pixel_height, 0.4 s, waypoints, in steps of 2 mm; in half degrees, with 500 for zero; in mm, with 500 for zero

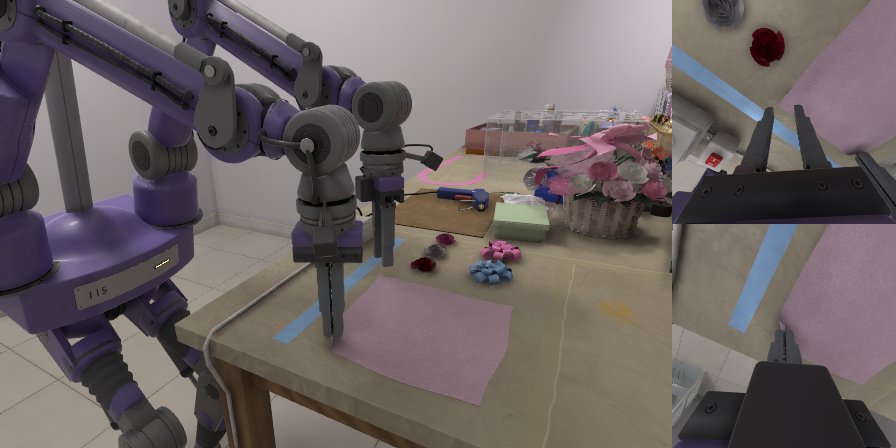R -15 302 445, 1 100 0, 99 -1 -10, 2. L 68 281 615, 1 100 -2, 25 -2 -97, 28. Camera 1068, -1 34 94, 100 4 0

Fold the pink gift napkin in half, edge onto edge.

R332324383500500500498 L382260387500500500500
